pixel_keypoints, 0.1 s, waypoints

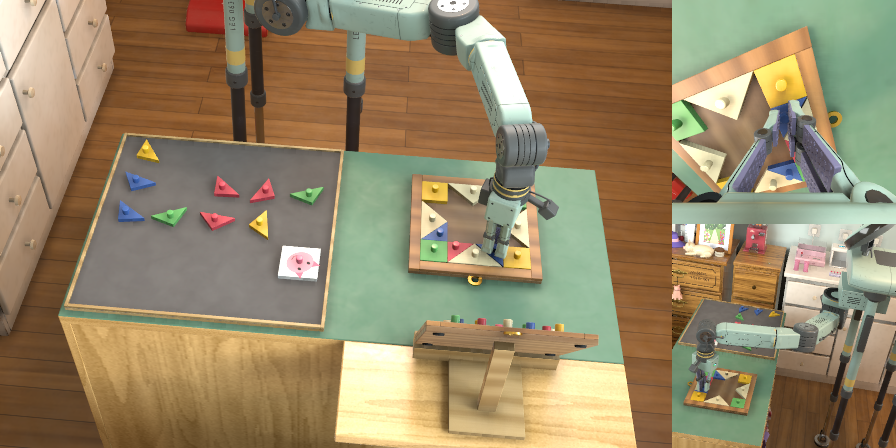R 292 35 1639, -3 66 75, -43 67 -61, 10. Base. Camera 2022, 3 -66 -75

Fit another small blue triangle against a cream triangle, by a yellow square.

R670460500660522498657534501 B500500500
